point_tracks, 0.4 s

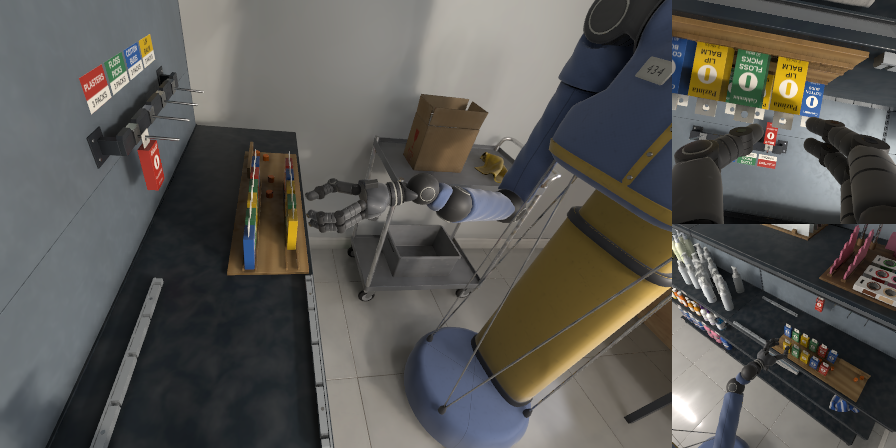R -49 -42 759, -99 16 -2, 13 72 -68, 55, tips 0 -39 177, 15 38 178, -15 38 179. Base. Camera 583, 14 -77 -63
0: (363.6, 197.5, 0.761)
1: (313.4, 195.2, 0.784)
2: (316.1, 216.5, 0.734)
3: (0.000, -0.039, 0.177)
4: (0.015, 0.038, 0.178)
5: (-0.015, 0.038, 0.179)
base: (0.000, 0.000, 0.000)

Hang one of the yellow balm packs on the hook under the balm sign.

0: (360.4, 198.3, 0.761)
1: (310.3, 196.0, 0.784)
2: (312.8, 217.3, 0.734)
4: (0.015, 0.038, 0.179)
